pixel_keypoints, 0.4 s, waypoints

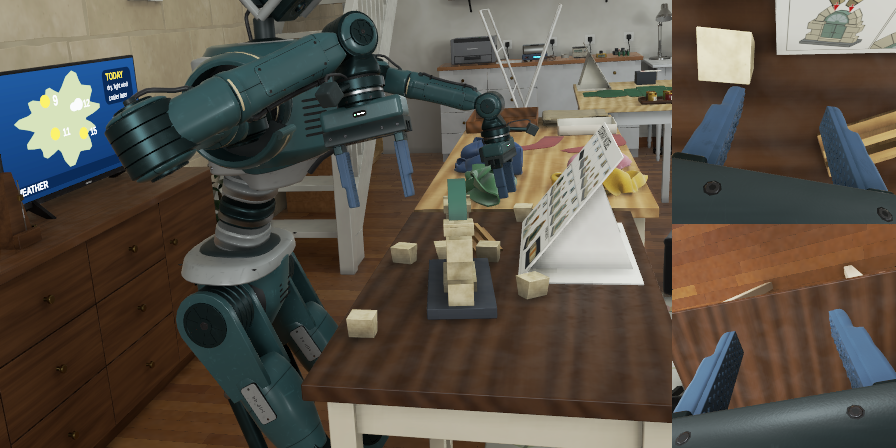R 59 -41 1034, 20 98 3, -94 19 30, 66. L 412 -81 1867, 23 96 16, -47 25 -85, 57. Base. Camera 522, -7 -96 -26

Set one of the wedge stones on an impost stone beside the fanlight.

R525321500 L662382524670458524675447525
